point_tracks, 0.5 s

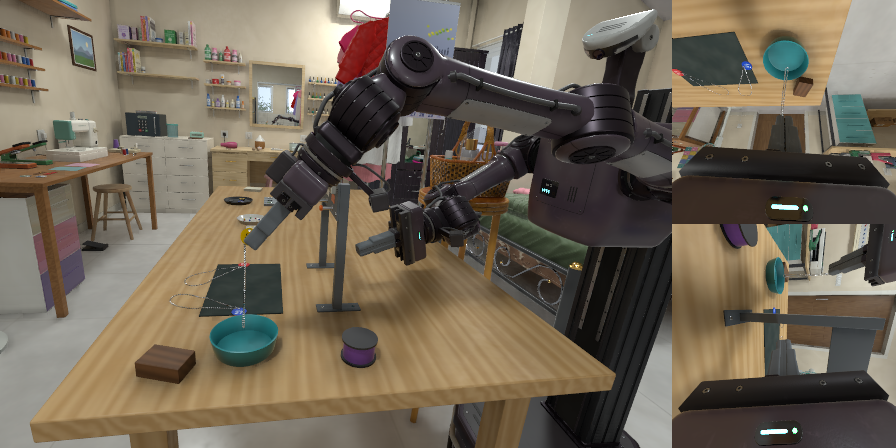R 51 46 657, -92 30 -24, -18 -89 -42, 0. L -105 18 462, -67 71 22, -2 28 -96, 0. Camera 1106, 6 -96 -28
0: (417.7, 228.3, 0.686)
1: (363.1, 252.3, 0.661)
2: (361.5, 243.1, 0.653)
10: (315.4, 169.0, 0.435)
11: (253.7, 239.1, 0.452)
12: (257.3, 234.3, 0.471)

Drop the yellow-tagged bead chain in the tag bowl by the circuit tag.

0: (417.9, 228.5, 0.686)
1: (363.2, 252.5, 0.661)
2: (361.6, 243.3, 0.653)
10: (312.9, 226.8, 0.461)
11: (255.3, 293.6, 0.473)
12: (258.1, 286.5, 0.494)
